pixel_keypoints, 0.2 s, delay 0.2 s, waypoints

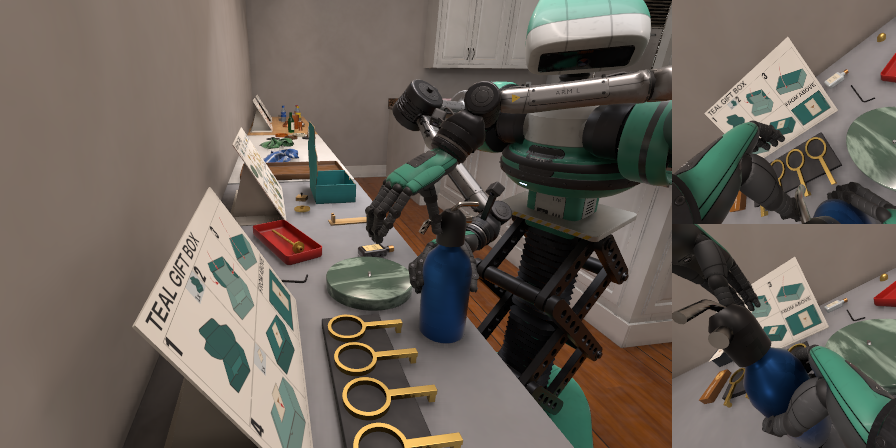R 201 108 682, -17 72 -67, -98 -7 18, 77, tips 16 1 124, 20 92 125, 4 94 125, -12 93 121, -28 91 109. L 113 8 620, 0 93 36, 98 -7 20, 93, tips 8 8 123, 21 -99 125, 4 -100 125, -13 -100 122, -28 -100 105. Base. Camera 1256, 1 -93 -37

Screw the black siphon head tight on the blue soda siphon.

R608515500633589502586583497t499546493i499472499m501487499r501493500l500500500 L580390578602488568546493580t508493502m500499500r500500500l500500500 B500500500
